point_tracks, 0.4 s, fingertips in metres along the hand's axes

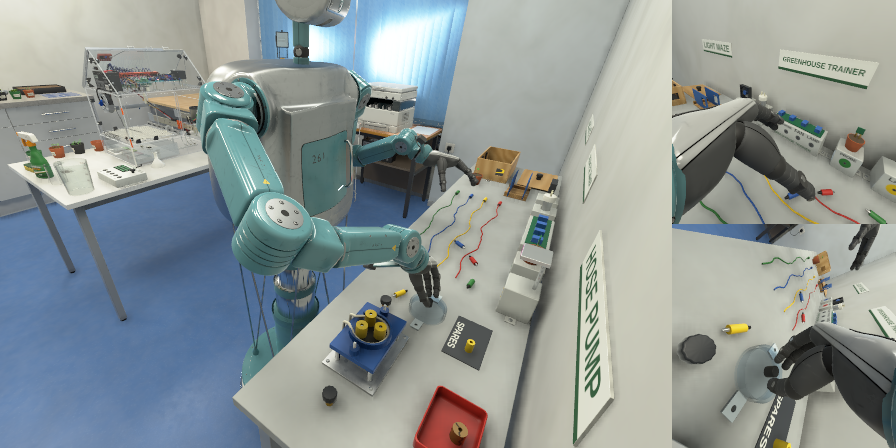R 227 176 770, 29 92 27, 56 -39 73, 24, tips 15 27 124, 24 66 126, 7 66 126. L 388 -125 1002, 31 91 -29, -94 23 -26, 96, tips 15 12 123, 21 -106 124, 4 -106 125. Base. Camera 575, 4 -87 -49
0: (417.8, 251.5, 0.737)
1: (425.3, 300.8, 0.754)
2: (431.5, 290.6, 0.786)
3 thumb: (0.015, 0.027, 0.124)
4 index: (0.024, 0.066, 0.126)
5 middle: (0.007, 0.066, 0.126)
10: (442.4, 151.7, 1.037)
11: (442.3, 187.3, 0.987)
12: (473.0, 179.9, 1.018)
13 thumb: (0.015, 0.012, 0.123)
14 index: (0.021, -0.106, 0.124)
15 middle: (0.004, -0.106, 0.125)
base: (0.000, 0.000, 0.000)

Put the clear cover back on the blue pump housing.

0: (417.1, 255.0, 0.742)
1: (425.7, 302.2, 0.764)
2: (429.8, 295.3, 0.786)
3 thumb: (0.015, 0.032, 0.124)
4 index: (0.024, 0.057, 0.126)
5 middle: (0.007, 0.057, 0.126)
10: (442.4, 151.7, 1.037)
11: (442.3, 187.3, 0.987)
12: (473.0, 179.9, 1.017)
